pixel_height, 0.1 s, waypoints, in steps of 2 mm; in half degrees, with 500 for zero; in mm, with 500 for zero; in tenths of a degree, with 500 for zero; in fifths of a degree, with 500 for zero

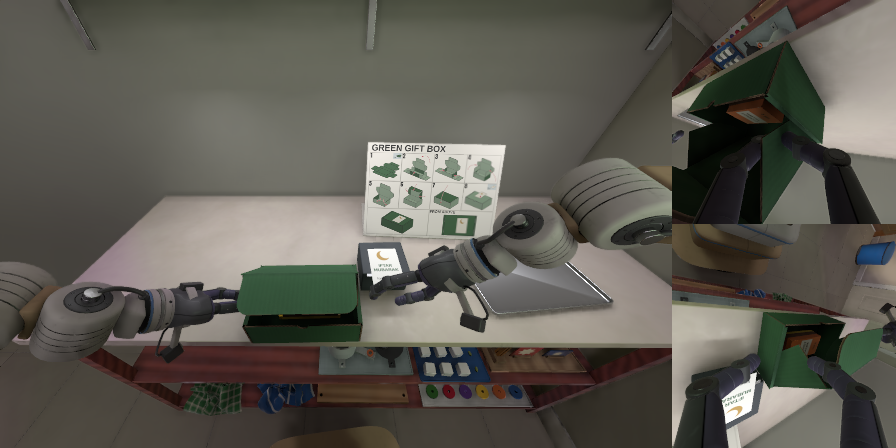R 100 373 231, -62 78 12, -78 -59 -19, 54, tips 0 -36 146, 0 35 147. L -179 414 257, 53 65 54, -83 26 50, 0, tips 0 5 144, 0 -9 147. Base. Head -6 40. Camera 1322, 0 64 77, 100 0 0

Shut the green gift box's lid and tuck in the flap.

R389281493464532492499t500500500i500500500 L248297453500501500501t500485493i500538473 B500499500 E499500
